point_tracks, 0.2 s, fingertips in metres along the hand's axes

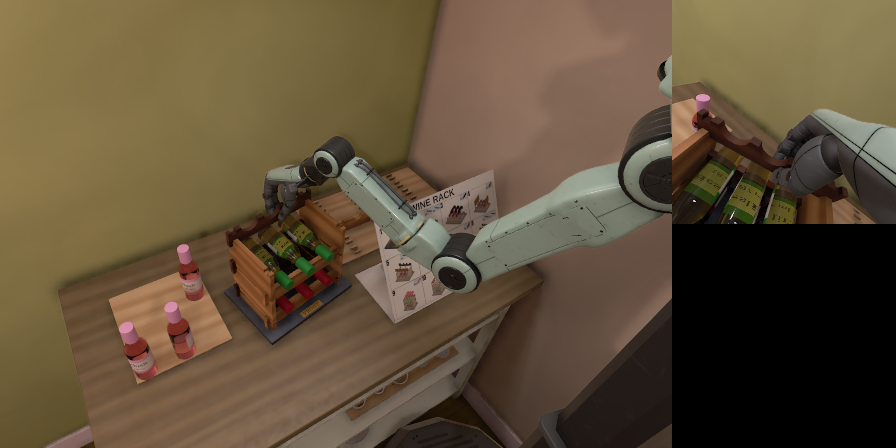R -145 -31 1128, -20 76 62, -67 -57 48, 6, tips 19 43 148, 30 68 150, 8 68 150, -14 52 68. Base. Camera 1012, 6 -71 -70
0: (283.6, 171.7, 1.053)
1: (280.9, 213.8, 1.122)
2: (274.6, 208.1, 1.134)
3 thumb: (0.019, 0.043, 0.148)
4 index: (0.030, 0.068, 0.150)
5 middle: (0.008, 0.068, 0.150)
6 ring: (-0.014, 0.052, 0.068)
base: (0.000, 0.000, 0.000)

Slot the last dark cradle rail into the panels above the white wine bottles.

0: (283.6, 172.4, 1.055)
1: (279.9, 213.9, 1.124)
2: (275.1, 209.5, 1.134)
3 thumb: (0.022, 0.066, 0.140)
4 index: (0.029, 0.057, 0.146)
5 middle: (0.007, 0.057, 0.145)
